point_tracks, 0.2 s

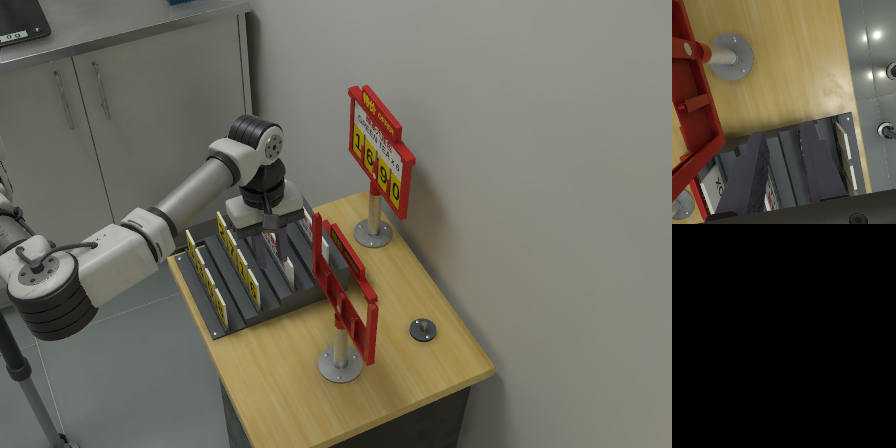R -104 53 1382, 6 78 62, -91 30 -30, 25. Camera 1288, 1 -68 -73
0: (262.6, 196.2, 1.308)
1: (283.6, 251.4, 1.389)
2: (257.9, 260.1, 1.375)

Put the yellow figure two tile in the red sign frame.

0: (251.5, 182.3, 1.345)
1: (271.3, 235.2, 1.429)
2: (246.2, 243.5, 1.416)
